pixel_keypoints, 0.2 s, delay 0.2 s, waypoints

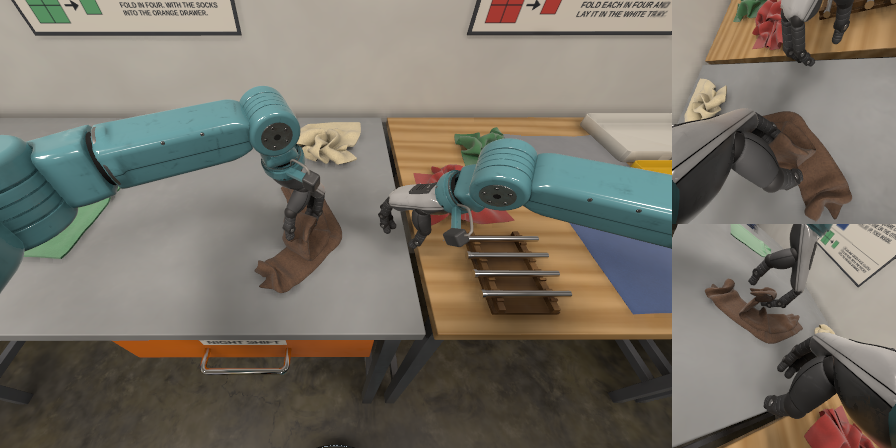R 124 20 548, 0 66 75, -70 -53 47, 40, tips 15 19 124, 21 74 125, 4 74 125. L -70 10 543, -25 86 45, -50 28 -82, 33, tips 15 -23 124, 21 -71 126, 4 -71 125. Base. Head 0 49. Camera 1317, 0 -66 -75

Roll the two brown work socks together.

R576443499575526502552502497t500501500i500499500m500500500 L466419453449518480469499483t500501500i500500499m500500500 B499500500
